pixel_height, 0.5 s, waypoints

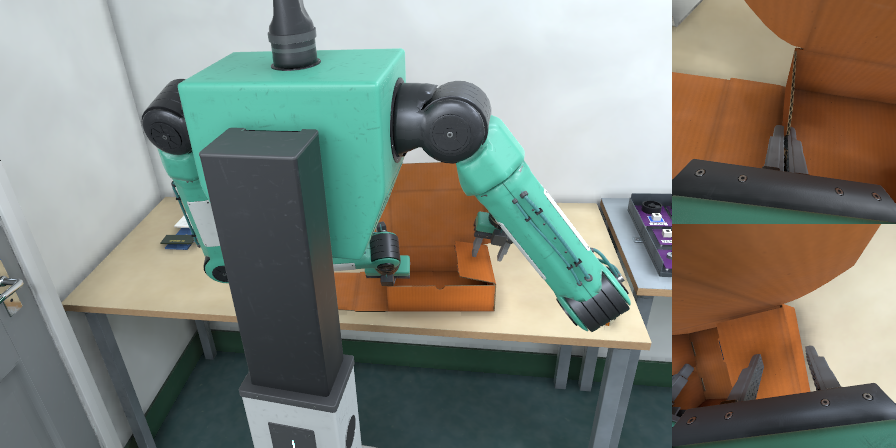R 317 822 1211, -17 95 27, 97 21 -13, 54. L 64 889 1224, 8 81 57, 99 0 -14, 3. Base. Camera 925, -5 50 87, 100 9 0

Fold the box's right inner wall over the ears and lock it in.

R483266062505501483501 L389279035500500500497 B500500500
